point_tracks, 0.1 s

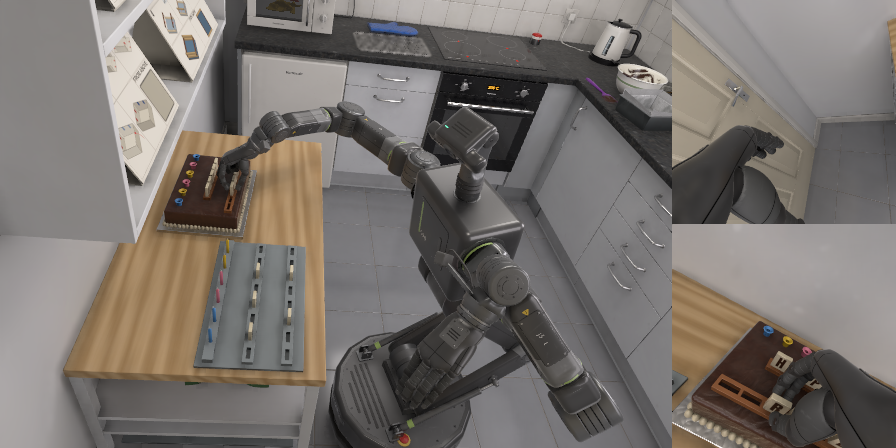R -312 -117 1475, -17 87 46, -98 -13 -12, 16, tips 15 31 125, 24 63 125, 6 63 126, -10 41 57, -22 41 52. L 159 266 871, -13 75 65, 74 -36 56, 96, tips 15 12 123, 21 -106 124, 4 -106 125, -13 -107 122, -28 -104 102. Base. Camera 999, 12 -76 -64
0: (234.7, 147.0, 1.419)
1: (237.7, 185.2, 1.477)
2: (225.6, 183.6, 1.473)
3: (0.015, 0.031, 0.125)
4: (0.024, 0.063, 0.125)
5: (0.006, 0.063, 0.126)
6: (-0.010, 0.041, 0.057)
7: (-0.022, 0.041, 0.052)
10: (442.2, 331.4, 0.793)
11: (444.1, 355.5, 0.904)
12: (402.4, 390.3, 0.838)
13: (0.015, 0.012, 0.123)
14: (0.021, -0.106, 0.124)
15: (0.004, -0.106, 0.125)
16: (-0.013, -0.107, 0.122)
17: (-0.028, -0.104, 0.102)
base: (0.000, 0.000, 0.000)

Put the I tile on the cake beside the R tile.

0: (234.9, 141.9, 1.399)
1: (238.5, 180.9, 1.457)
2: (225.1, 179.0, 1.453)
3: (0.015, 0.029, 0.125)
4: (0.024, 0.064, 0.125)
5: (0.006, 0.064, 0.126)
6: (-0.010, 0.040, 0.062)
7: (-0.022, 0.041, 0.055)
10: (442.1, 331.4, 0.793)
11: (444.0, 355.5, 0.904)
12: (402.4, 390.3, 0.838)
